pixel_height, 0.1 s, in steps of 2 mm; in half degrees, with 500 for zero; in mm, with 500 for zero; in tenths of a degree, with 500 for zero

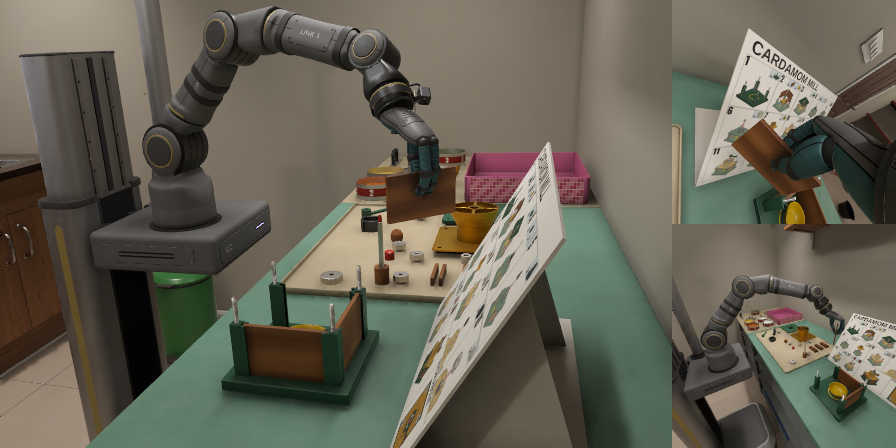R 110 195 807, 2 100 -7, 35 -7 -93, 0, tips 13 35 104, 20 46 105, 5 46 106. Base. Camera 1203, -2 29 96, 100 6 0

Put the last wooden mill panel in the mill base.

R389187507500522500501t507539473i496480489m499479486 B500500500
